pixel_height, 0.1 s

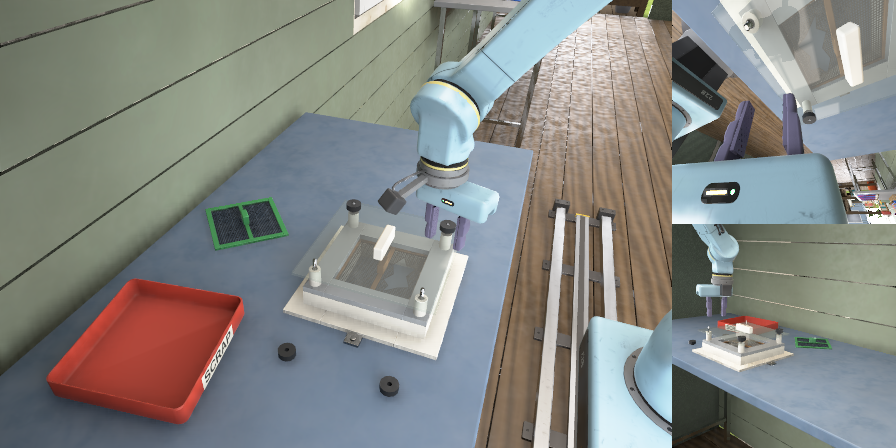R 144 433 590, 0 100 -1, -76 1 65, 35. Base. Camera 585, 0 58 81, 100 0 0

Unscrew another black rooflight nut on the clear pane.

R442212152500554500500 B500500500
